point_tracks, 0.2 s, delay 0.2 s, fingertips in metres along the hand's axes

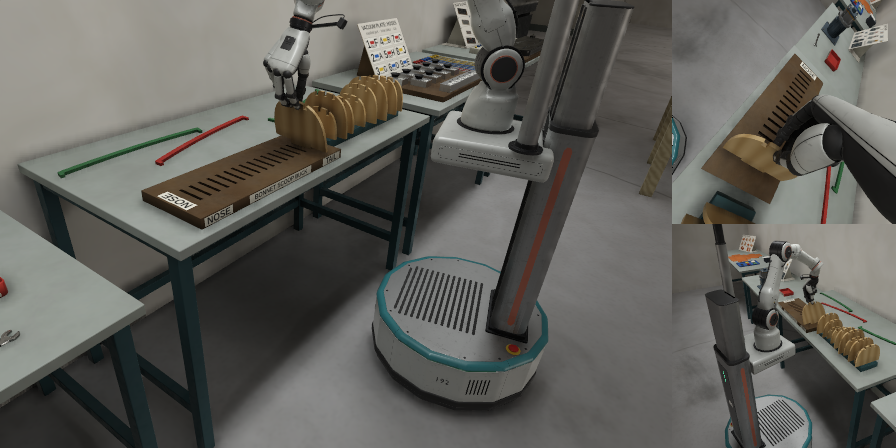R -118 -365 1360, 3 67 74, -56 63 -55, 2, tips 21 55 177, 34 78 178, 8 78 178, -15 60 80, -31 60 72. Base. Camera 1381, 6 -86 -51
0: (290.8, 61.4, 1.271)
1: (297.3, 97.5, 1.366)
2: (292.8, 101.2, 1.354)
3 thumb: (0.021, 0.055, 0.177)
4 index: (0.034, 0.078, 0.178)
5 middle: (0.008, 0.078, 0.178)
6 ring: (-0.015, 0.060, 0.080)
7 little: (-0.031, 0.060, 0.072)
base: (0.000, 0.000, 0.000)

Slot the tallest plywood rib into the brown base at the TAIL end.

0: (294.9, 59.1, 1.283)
1: (299.8, 96.8, 1.373)
2: (295.6, 99.6, 1.361)
3 thumb: (0.021, 0.070, 0.172)
4 index: (0.032, 0.070, 0.175)
5 middle: (0.008, 0.069, 0.174)
7 little: (-0.030, 0.059, 0.073)
